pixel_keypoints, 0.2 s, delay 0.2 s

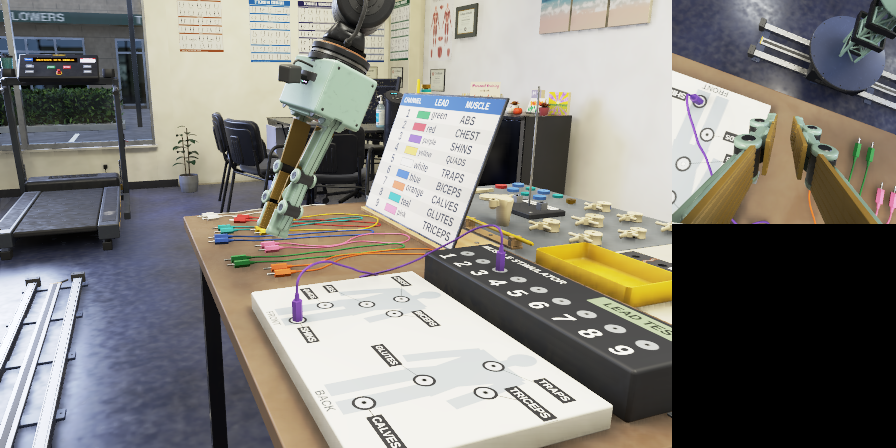R -90 -9 851, -38 92 11, -51 -31 80, 21. Base. Camera 1117, 0 -97 -25

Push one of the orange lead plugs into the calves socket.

R493407579452501558443488562 B500500500
